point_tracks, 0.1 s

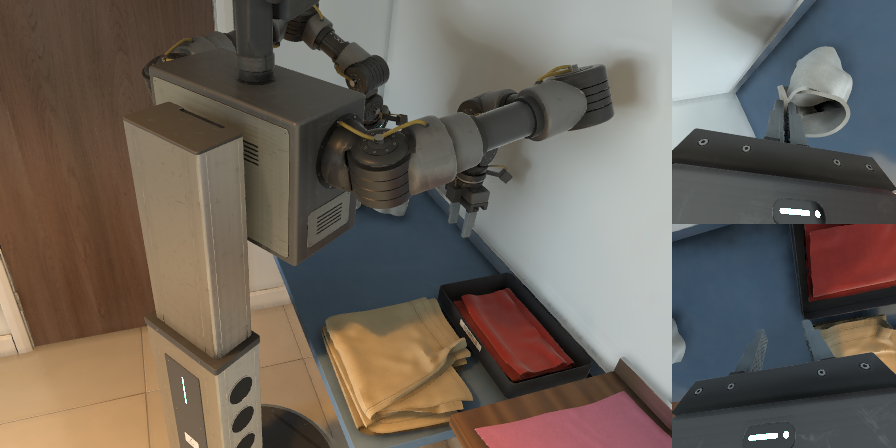R 295 3 1337, -5 83 55, 34 54 -77, 50. L 126 -227 1570, 27 35 90, -43 88 -21, 4. Base. Camera 924, 5 -83 -56
0: (467.9, 180.2, 1.270)
1: (451.3, 216.4, 1.364)
2: (466.4, 232.2, 1.310)
10: (370.6, 119.9, 1.463)
11: (378.2, 145.6, 1.568)
12: (381.7, 138.3, 1.573)
base: (0.000, 0.000, 0.000)

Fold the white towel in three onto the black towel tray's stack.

0: (467.8, 180.3, 1.270)
1: (451.2, 216.4, 1.364)
2: (466.4, 232.2, 1.310)
10: (369.1, 109.9, 1.436)
11: (377.8, 137.2, 1.539)
12: (381.3, 130.7, 1.543)
